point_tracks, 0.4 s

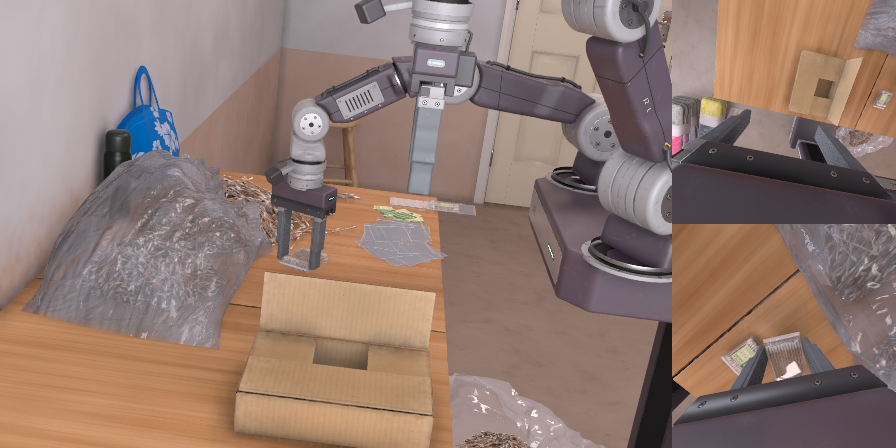R -69 61 1611, -9 93 35, -86 -25 44, 57. L 96 -65 1005, -10 93 34, 9 -33 94, 110. Camera 685, 10 -93 -34
0: (302.9, 195.1, 1.568)
1: (315.5, 261.9, 1.594)
2: (280.2, 250.6, 1.628)
10: (432.9, 62.6, 0.964)
11: (418.5, 151.9, 1.066)
12: (418.6, 182.6, 0.944)

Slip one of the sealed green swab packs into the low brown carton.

0: (310.4, 178.2, 1.457)
1: (318.1, 252.3, 1.469)
2: (286.5, 239.2, 1.514)
10: (433.0, 62.7, 0.964)
11: (418.4, 151.9, 1.066)
12: (418.5, 182.6, 0.944)
